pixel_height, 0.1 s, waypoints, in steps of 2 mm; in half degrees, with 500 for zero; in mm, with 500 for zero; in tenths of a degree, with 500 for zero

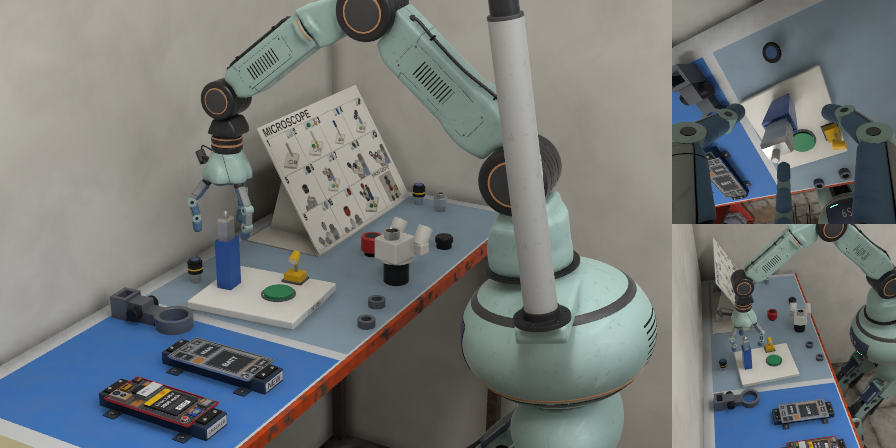R -219 776 1974, -4 100 -2, 99 4 16, 96, tips 0 -57 147, 48 28 148, -48 28 147. Base. Camera 1683, 0 37 93, 100 1 0

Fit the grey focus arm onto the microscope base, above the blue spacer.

R220206473503469506513t500494500i506504499m493504499 B500500500
